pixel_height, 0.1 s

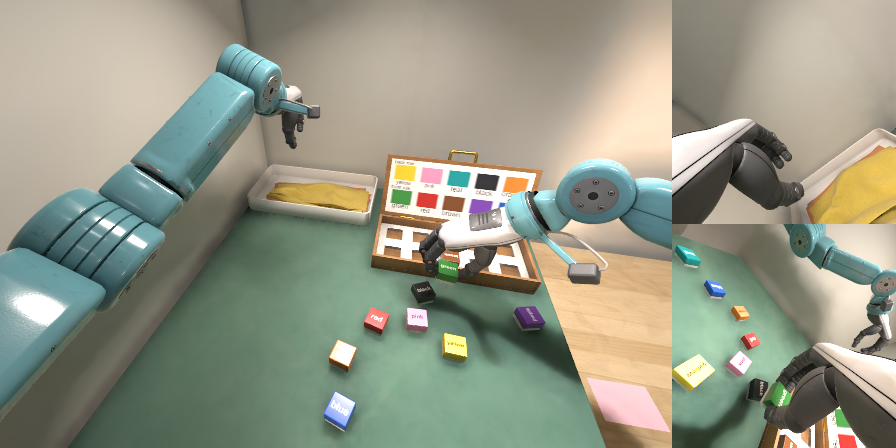R 184 381 335, -4 99 16, -96 -8 25, 28, tips 15 24 124, 21 67 125, 4 67 125. L -86 266 607, 4 94 33, -10 33 -94, 33, tips 15 -23 124, 21 -71 125, 4 -71 125. Base. Head 0 40. Camera 459, 0 64 76, 100 0 0

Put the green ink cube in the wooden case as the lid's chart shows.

R429255078502498504485t500506499i500497499m500497499 L294133193500500500501t500500500i500500500m500500500 E501500
